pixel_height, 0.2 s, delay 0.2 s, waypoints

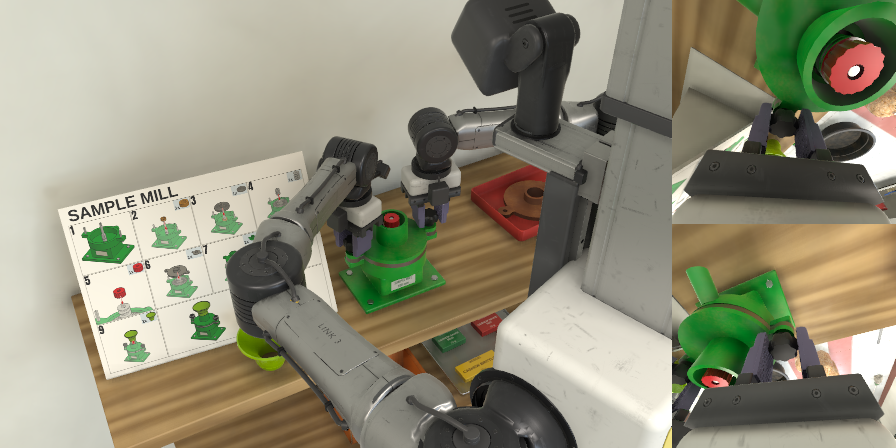R 129 896 1100, 0 100 0, 96 0 27, 31. L -12 896 1033, 0 100 0, 72 0 -70, 31. Base. Camera 1026, -3 64 77, 100 5 0

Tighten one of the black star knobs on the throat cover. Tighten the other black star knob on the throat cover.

R428213131500574500469 L352241130500574500469 B500500500
